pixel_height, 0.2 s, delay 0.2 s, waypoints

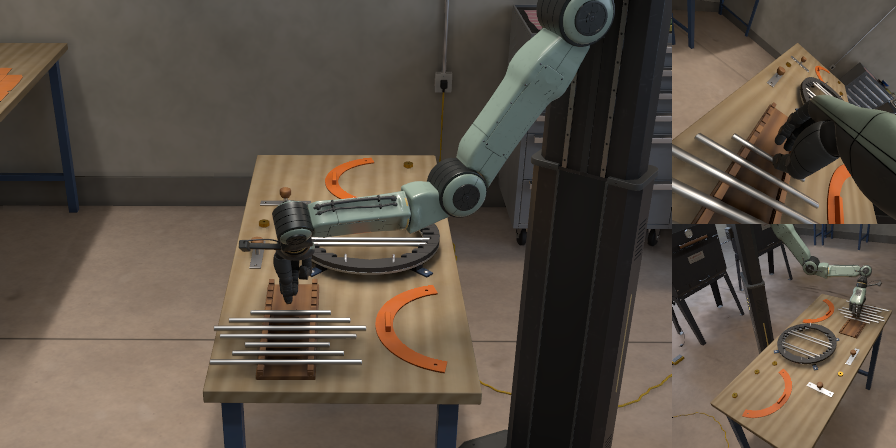R -107 1062 1769, -1 100 0, 1 0 100, 15, tips 19 40 148, 30 73 150, 8 73 149, -13 48 79. Base. Camera 1140, 0 45 89, 100 0 0

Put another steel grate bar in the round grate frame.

R290305043500500500499t500500500i500499500r500501500 B500500500
